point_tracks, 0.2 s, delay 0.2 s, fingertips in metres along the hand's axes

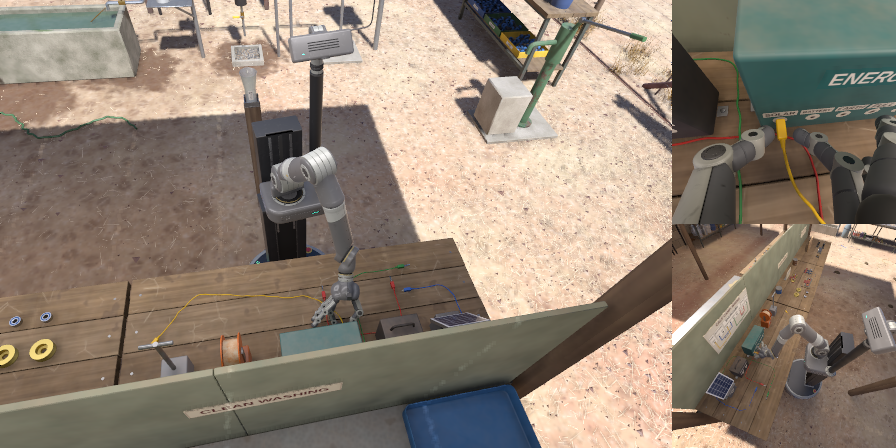R 32 391 1575, -3 99 13, -100 -2 -9, 24, tips 0 -25 176, 30 118 162, 0 22 178, -30 118 162. Camera 1554, 6 -62 -79
0: (344.2, 292.8, 1.560)
1: (348.7, 322.3, 1.577)
2: (337.6, 322.3, 1.574)
3 thumb: (0.000, -0.025, 0.176)
4 index: (0.030, 0.118, 0.162)
5 middle: (0.000, 0.022, 0.178)
6 ring: (-0.030, 0.118, 0.162)

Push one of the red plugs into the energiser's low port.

0: (338.2, 272.5, 1.545)
1: (345.9, 300.7, 1.575)
2: (334.1, 302.5, 1.565)
3 thumb: (0.000, -0.026, 0.175)
4 index: (0.030, 0.123, 0.158)
5 middle: (0.000, 0.024, 0.178)
6 ring: (-0.030, 0.125, 0.157)
